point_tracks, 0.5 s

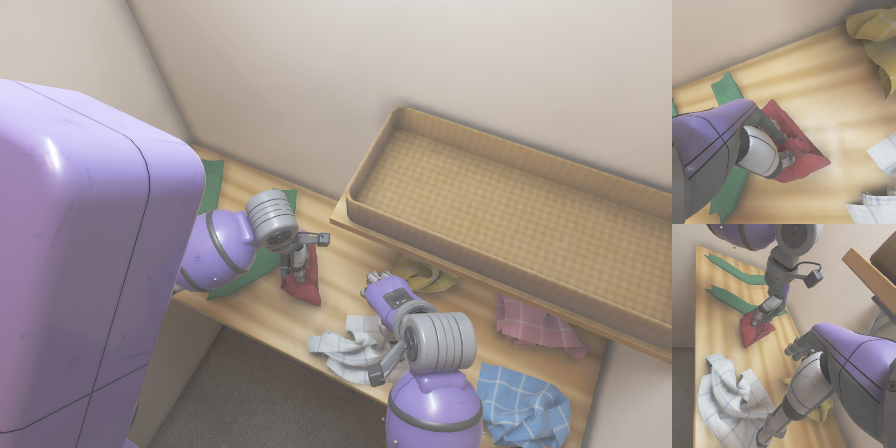R 76 158 809, 5 49 87, -40 -79 47, 96, tips 15 -12 123, 21 106 124, 4 107 125, -13 107 122. L -73 103 965, 0 85 52, -10 52 -85, 0, tips 21 -47 122, 21 -63 127, 3 -53 124, -13 -51 122. Base. Camera 1748, -5 -49 -87
0: (384.8, 293.5, 0.704)
1: (398.4, 353.5, 0.781)
2: (366.7, 290.2, 0.836)
3: (0.015, -0.012, 0.123)
4: (0.021, 0.106, 0.124)
5: (0.004, 0.107, 0.125)
6: (-0.013, 0.107, 0.122)
10: (294.0, 223.6, 0.902)
11: (296.0, 279.8, 0.957)
12: (297.7, 273.4, 0.973)
13: (0.021, -0.047, 0.122)
14: (0.021, -0.063, 0.127)
15: (0.003, -0.053, 0.124)
16: (-0.013, -0.051, 0.122)
base: (0.000, 0.000, 0.000)

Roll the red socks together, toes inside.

0: (384.9, 293.5, 0.704)
1: (398.4, 353.6, 0.782)
2: (366.7, 290.2, 0.836)
5: (0.004, 0.106, 0.125)
10: (296.4, 217.4, 0.947)
11: (297.7, 277.9, 0.974)
12: (299.0, 273.7, 0.993)
13: (0.022, -0.081, 0.099)
14: (0.019, -0.031, 0.112)
15: (0.004, -0.043, 0.118)
